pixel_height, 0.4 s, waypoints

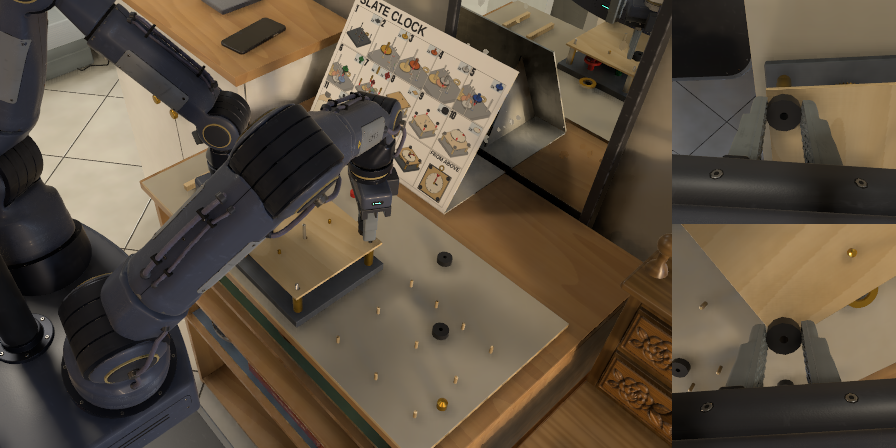R 59 794 774, 1 100 0, -18 0 98, 27. L -160 815 793, 0 100 0, 84 0 55, 26. Base. Camera 914, 1 71 70, 100 -1 0

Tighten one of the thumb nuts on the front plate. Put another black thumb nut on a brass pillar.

R370228112500500500473 L238225100500500500474 B500500500
